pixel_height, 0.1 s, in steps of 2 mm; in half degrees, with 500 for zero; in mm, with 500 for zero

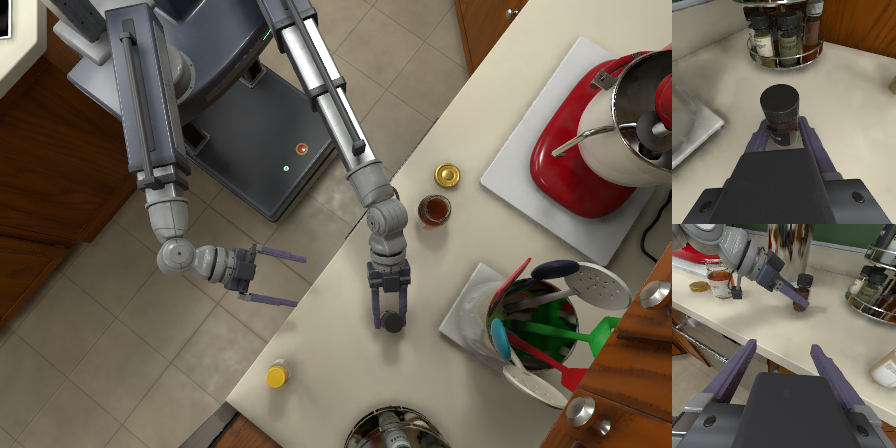R -83 905 29, 88 44 -17, -19 0 -98, 80. L 113 933 -53, 8 56 -82, -100 0 -9, 41. Camera 1887, 0 99 16, 100 0 0

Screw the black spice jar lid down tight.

R294280490500500500500 L388320476500500500490
